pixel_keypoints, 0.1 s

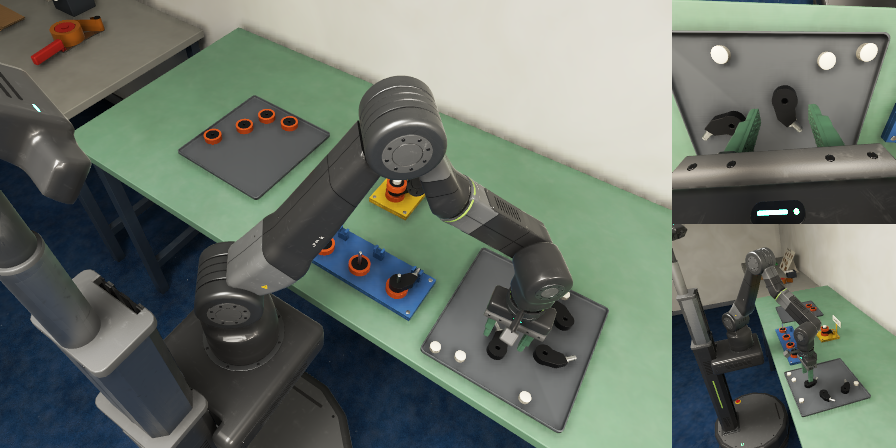R 332 222 995, -1 63 78, -88 -38 29, 57. Base. Camera 982, 1 -63 -78

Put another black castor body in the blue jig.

R684623505685680504647656504 B500500500
